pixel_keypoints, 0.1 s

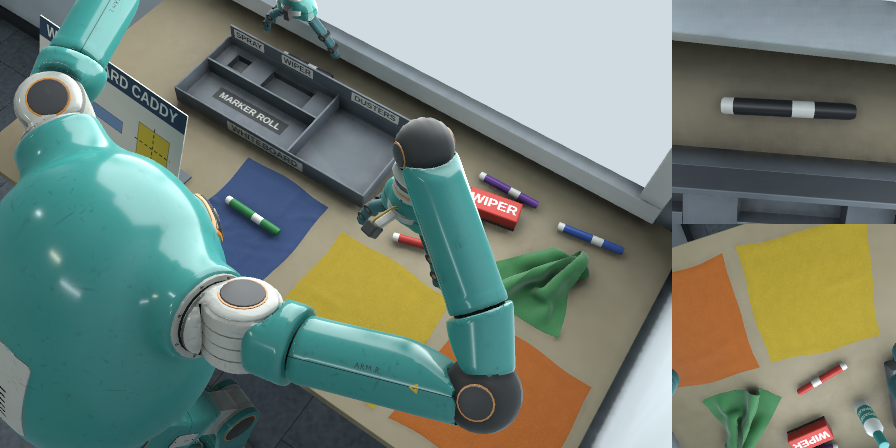R 98 31 1079, -3 52 85, -66 -65 37, 126, tips 0 -75 146, 12 74 147, -12 74 147. L -75 -408 1621, 5 43 90, 85 46 -27, 126, tips 0 87 138, 12 -86 139, -12 -85 139. Base. Camera 1264, 3 -53 -85

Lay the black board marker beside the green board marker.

R575463501601580500532482500 L463177515495253514441215513t500500500i500500500m500500500
